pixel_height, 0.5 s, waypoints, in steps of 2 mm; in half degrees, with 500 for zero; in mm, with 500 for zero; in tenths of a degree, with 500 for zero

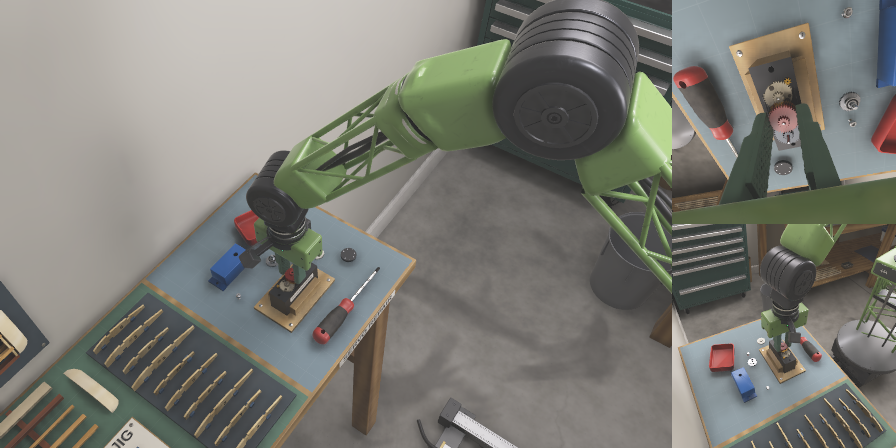R -87 957 629, 0 100 0, -82 0 57, 24. Base. Camera 1886, -1 79 62, 100 1 0

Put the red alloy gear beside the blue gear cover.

R291271470500500500476 B500500500
